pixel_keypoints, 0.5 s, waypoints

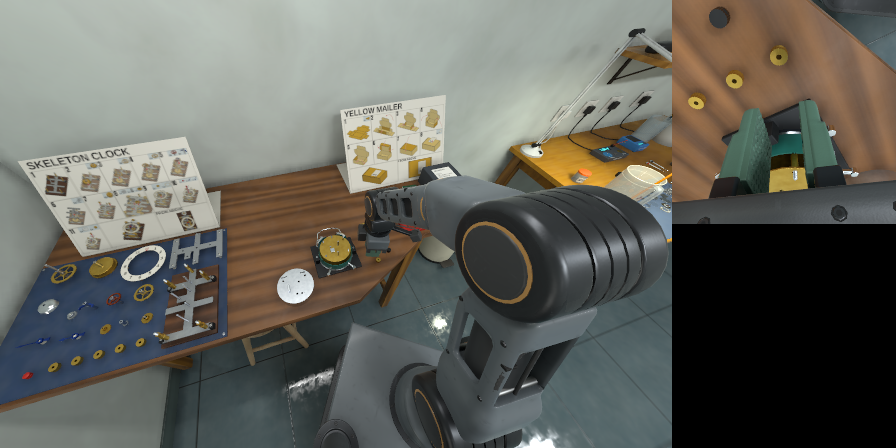R 106 70 663, -1 61 79, -3 79 -61, 24. Base. Head 17 52. Camera 643, 0 -61 -79

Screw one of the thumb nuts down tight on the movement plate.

R548515566538539555545557560 B500500500
